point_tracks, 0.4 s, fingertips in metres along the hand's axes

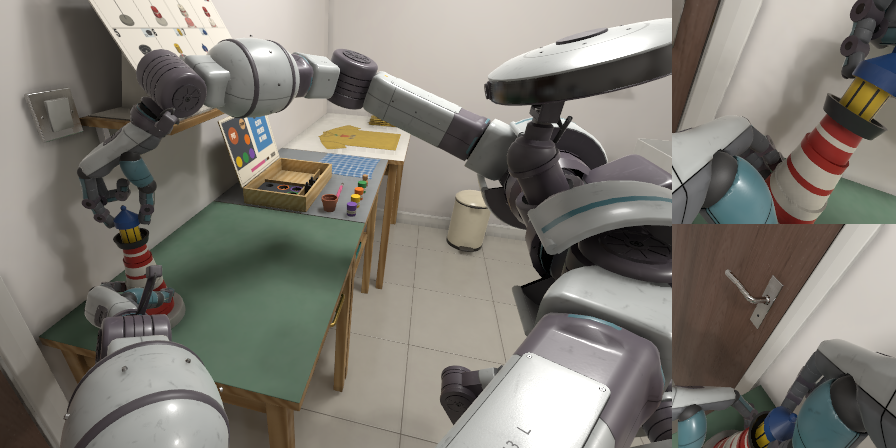R -380 -14 647, -3 87 49, -97 10 -22, 19, tips 21 31 153, 22 87 154, 9 54 87. L -387 141 723, 3 1 100, 100 8 -4, 65, tips 25 -15 153, 31 -98 154, 6 -102 154. Base. Camera 1359, 3 -87 -49
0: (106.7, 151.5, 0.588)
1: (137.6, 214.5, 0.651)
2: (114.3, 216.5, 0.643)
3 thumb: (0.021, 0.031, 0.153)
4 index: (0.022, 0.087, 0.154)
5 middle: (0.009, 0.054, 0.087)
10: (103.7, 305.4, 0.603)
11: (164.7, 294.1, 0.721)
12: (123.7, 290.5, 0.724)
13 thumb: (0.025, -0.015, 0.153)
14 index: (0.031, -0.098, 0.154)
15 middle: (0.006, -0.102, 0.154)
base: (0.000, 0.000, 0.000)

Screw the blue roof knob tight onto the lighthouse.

0: (105.5, 152.7, 0.588)
1: (131.9, 216.1, 0.650)
2: (117.9, 217.0, 0.645)
3 thumb: (0.024, 0.058, 0.145)
4 index: (0.026, 0.060, 0.147)
5 middle: (0.009, 0.054, 0.081)
10: (105.3, 309.8, 0.610)
11: (162.2, 297.7, 0.728)
12: (128.7, 295.3, 0.731)
13 thumb: (0.023, -0.043, 0.149)
14 index: (0.029, -0.080, 0.151)
15 middle: (0.006, -0.092, 0.153)
